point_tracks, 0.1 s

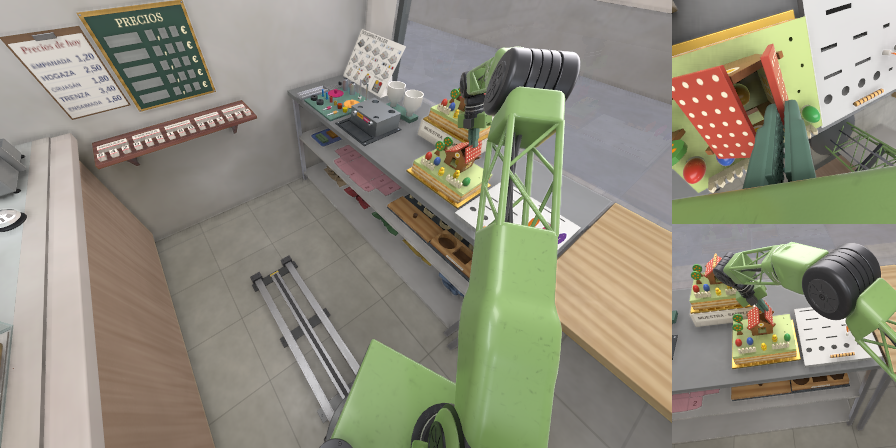R 562 -310 1017, 25 83 50, 52 32 -79, 4. Camera 760, 0 -62 -79
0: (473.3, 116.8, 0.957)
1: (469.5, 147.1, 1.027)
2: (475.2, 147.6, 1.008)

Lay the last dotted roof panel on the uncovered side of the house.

0: (473.3, 117.9, 0.959)
1: (466.3, 147.8, 1.040)
2: (478.5, 148.9, 0.999)
